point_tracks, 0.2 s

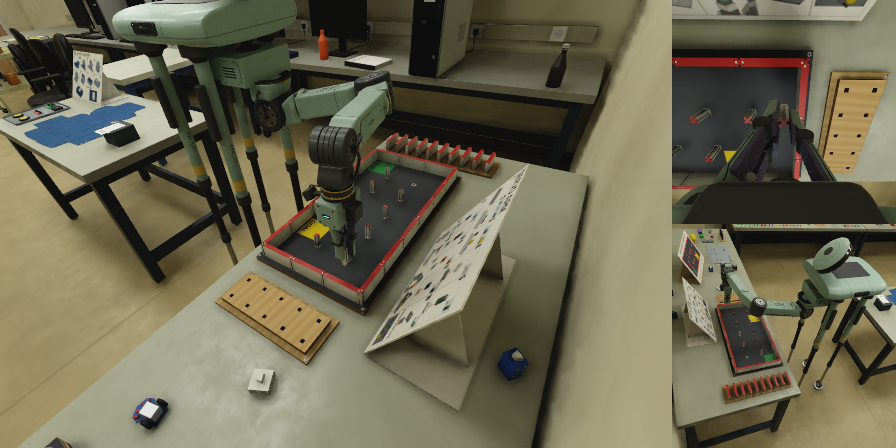R 15 56 713, 8 77 63, -57 55 -61, 11. Base. Camera 1382, -7 -77 -64
0: (337.8, 204.3, 0.637)
1: (345.7, 244.2, 0.722)
2: (337.9, 252.6, 0.703)
base: (0.000, 0.000, 0.000)

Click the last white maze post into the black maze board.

0: (355.2, 186.9, 0.682)
1: (359.2, 227.3, 0.765)
2: (354.7, 232.1, 0.753)
